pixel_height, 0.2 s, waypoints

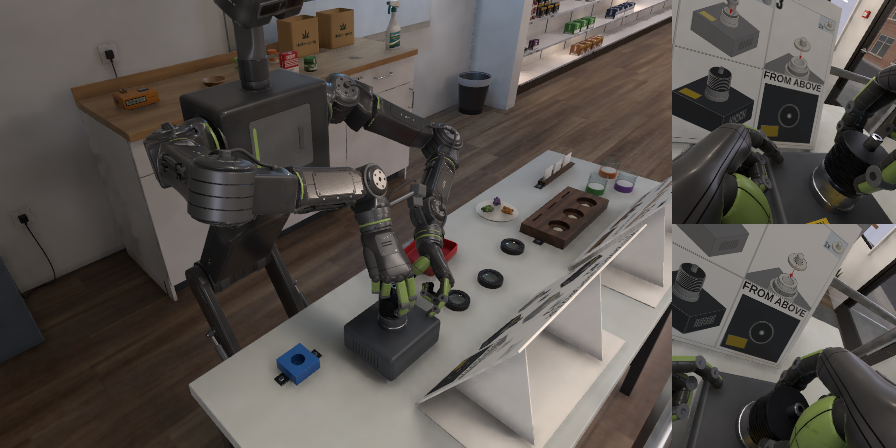R 91 605 663, 1 100 1, 34 1 -94, 45, tips 16 16 124, 24 75 125, 7 77 125, -10 43 56, -22 42 51. L 136 659 705, -61 52 -59, -69 1 72, 45, tips 16 -5 120, 16 -88 123, 6 -43 74, -10 -40 66, -21 -39 60. Base. Camera 734, -2 55 84, 100 3 0

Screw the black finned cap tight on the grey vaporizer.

R392298126500560502485t501532492i498485497m499483495r500500500l500500500 L413304071501500500496t496496499i499500500m500500499r500500500l500500500 B500500500
